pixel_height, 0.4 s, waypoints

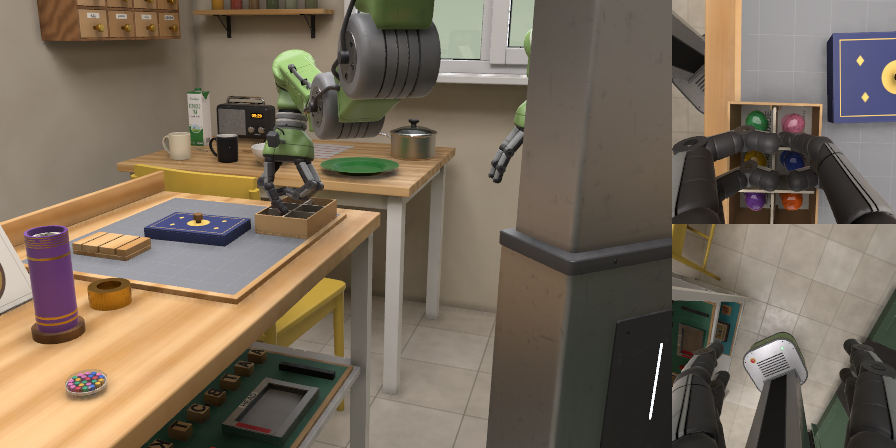R 385 272 1245, -3 100 3, 100 3 0, 126, tips 18 -74 147, 18 74 147, -18 74 147, -18 -74 147. L -98 324 1192, -8 96 -25, -94 1 34, 0, tips 0 0 147, 18 -11 108, -18 -11 108, -18 11 108. Base. Camera 377, 0 29 96, 100 0 0

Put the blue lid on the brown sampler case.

R532175105 L282212044501500500500t500501500i500500500m500500501r500500500 B500500500
